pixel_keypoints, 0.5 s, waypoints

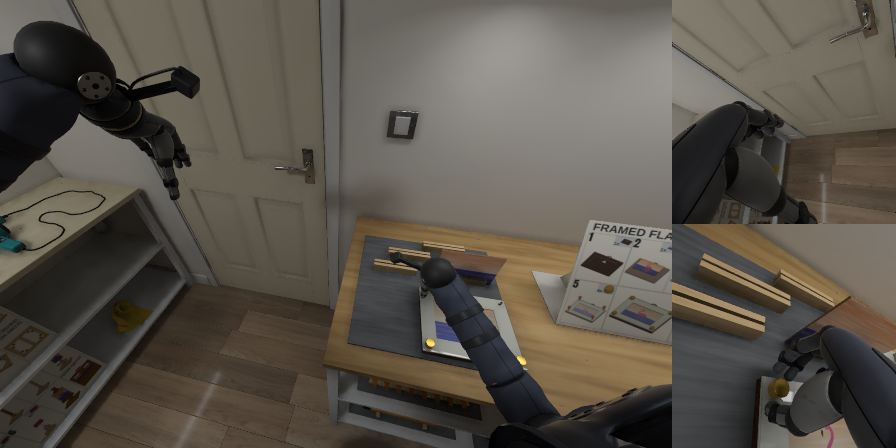R 268 192 747, 1 75 66, 55 -56 63, 30, tips 14 24 125, 24 70 126, 6 69 125, -10 42 61, -21 39 55. L -295 -90 471, 0 75 66, 29 64 -72, 96, tips 15 12 123, 21 -106 124, 4 -106 125, -13 -107 122, -28 -104 102. Base. Camera 687, 0 -75 -66

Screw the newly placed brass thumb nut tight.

R599556500596607495581584505t500499500i500501500m500500500r500499504l500500504 L312326501 B500500500
